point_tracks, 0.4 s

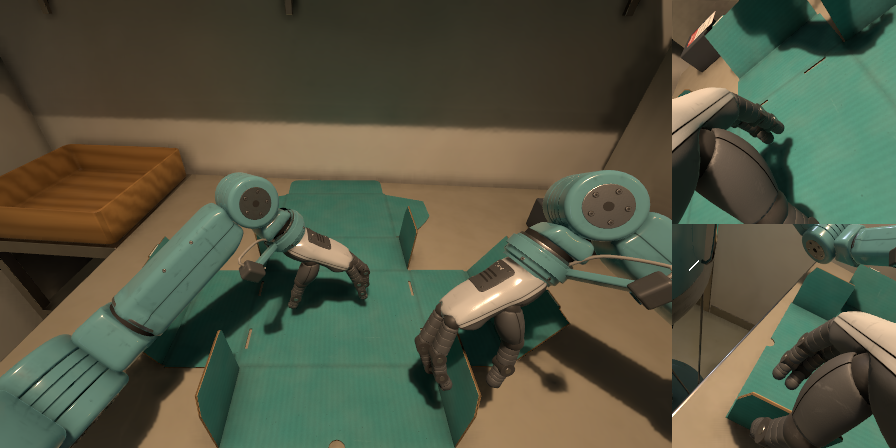R 151 172 360, 1 96 27, -100 0 4, 40, tips 15 19 124, 21 74 125, 4 75 125. L -12 122 533, 0 82 58, -98 12 -18, 96, tips 15 12 123, 21 -105 124, 4 -106 125. Base. Head 0 36. Camera 451, 0 -81 -58
0: (480.4, 277.9, 0.327)
1: (494.9, 375.1, 0.359)
2: (441.1, 373.9, 0.361)
3: (0.015, 0.019, 0.124)
4: (0.021, 0.074, 0.125)
5: (0.004, 0.075, 0.125)
10: (326.9, 239.7, 0.463)
11: (293.4, 301.4, 0.523)
12: (361.0, 290.1, 0.543)
13: (0.015, 0.012, 0.123)
14: (0.021, -0.105, 0.124)
15: (0.004, -0.106, 0.125)
base: (0.000, 0.000, 0.000)
head: (-0.001, 0.622)

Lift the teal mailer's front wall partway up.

0: (476.1, 306.8, 0.337)
1: (490.6, 399.1, 0.368)
2: (437.4, 397.6, 0.371)
3: (0.015, 0.018, 0.124)
4: (0.021, 0.075, 0.125)
10: (335.1, 259.6, 0.485)
11: (302.4, 316.5, 0.545)
12: (367.0, 304.9, 0.565)
15: (0.004, -0.107, 0.125)
head: (-0.001, 0.624)
